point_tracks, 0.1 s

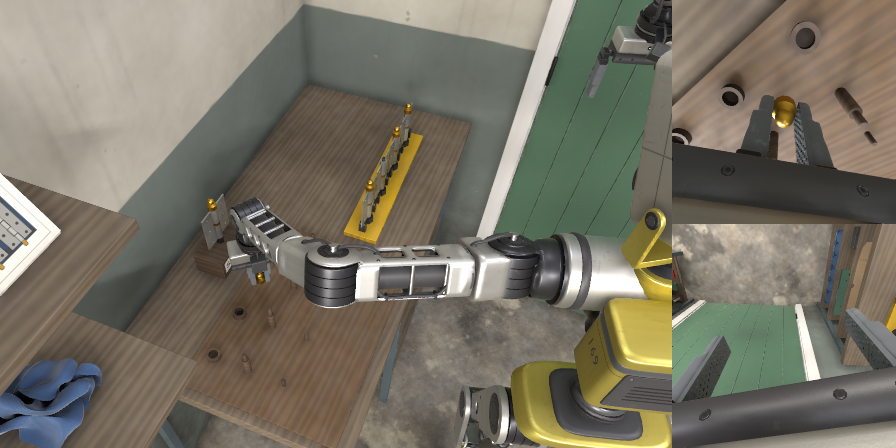R 550 -252 1015, 0 65 76, -99 -8 7, 110. L -172 120 1205, -1 65 76, 96 -21 19, 21. Base. Camera 1082, 0 -65 -76
0: (652.2, 33.0, 0.924)
1: (658.8, 93.3, 1.011)
2: (588.5, 88.7, 1.020)
10: (253.3, 243.0, 1.114)
11: (267.9, 273.9, 1.209)
12: (250.1, 278.2, 1.201)
base: (0.000, 0.000, 0.000)

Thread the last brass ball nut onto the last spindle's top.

0: (652.2, 33.0, 0.924)
1: (658.7, 93.3, 1.011)
2: (588.5, 88.7, 1.020)
10: (273.3, 219.8, 1.131)
11: (281.7, 252.1, 1.225)
12: (274.2, 256.1, 1.218)
